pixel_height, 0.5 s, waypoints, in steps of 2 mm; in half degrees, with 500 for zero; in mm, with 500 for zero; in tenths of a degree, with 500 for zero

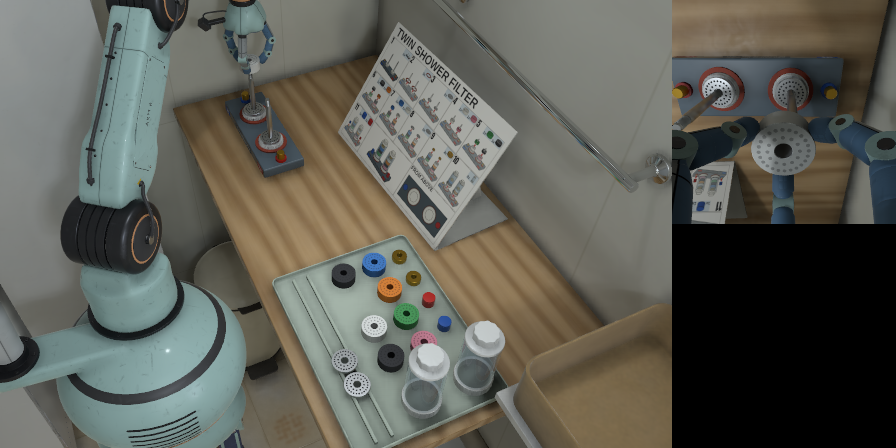R -190 909 1297, 0 100 -1, 9 1 100, 42, tips 0 -30 146, 25 15 146, -25 14 146. Base. Camera 1950, 1 75 66, 100 -1 0

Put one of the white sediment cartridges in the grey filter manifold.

R247058520501500501485t500512496i485491494m515492494 B500500500
